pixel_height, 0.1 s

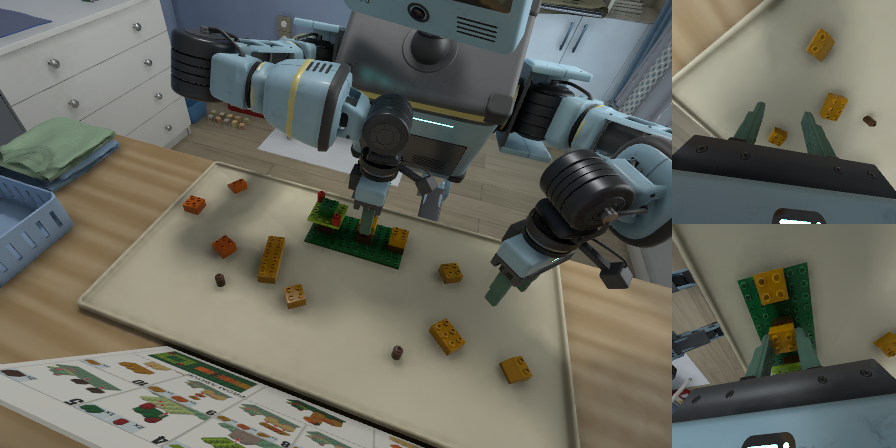R 92 490 480, -2 100 0, -31 0 -95, 31. L 299 463 316, -1 100 1, -89 -1 -46, 52. Base. Camera 552, 4 72 69, 100 -6 0

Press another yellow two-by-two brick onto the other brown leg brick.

R367220061500501500469 L515303085500468500500
